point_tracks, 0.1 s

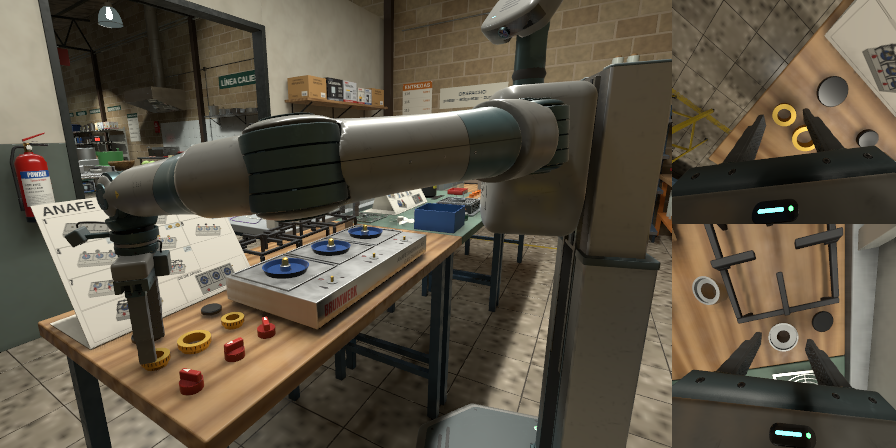R 55 -51 1554, 3 97 23, -60 -16 78, 82. L -316 204 623, 3 97 23, -28 -21 94, 70. Base. Camera 375, -3 -97 -23
0: (347.3, 183.2, 1.527)
1: (355.6, 212.7, 1.514)
2: (340.6, 209.5, 1.594)
10: (140.9, 275.9, 0.595)
11: (156.1, 328.7, 0.665)
12: (145.8, 356.0, 0.580)
base: (0.000, 0.000, 0.000)

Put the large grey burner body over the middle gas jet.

0: (347.3, 183.2, 1.525)
1: (355.6, 212.8, 1.512)
2: (340.6, 209.5, 1.592)
10: (140.7, 276.1, 0.595)
11: (155.9, 328.9, 0.664)
12: (145.6, 356.2, 0.580)
